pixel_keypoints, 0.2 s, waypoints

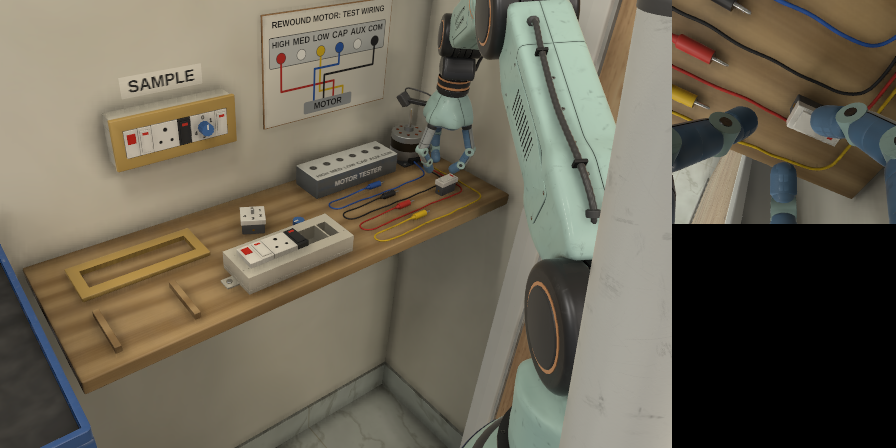R 205 -121 1172, -5 82 57, 81 -30 51, 38, tips 0 -27 146, 23 14 147, -24 13 147. Base. Camera 1470, 5 -83 -56

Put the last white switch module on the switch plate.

R615332519597421517614410515t500500500i500500500m501500500 B500500500
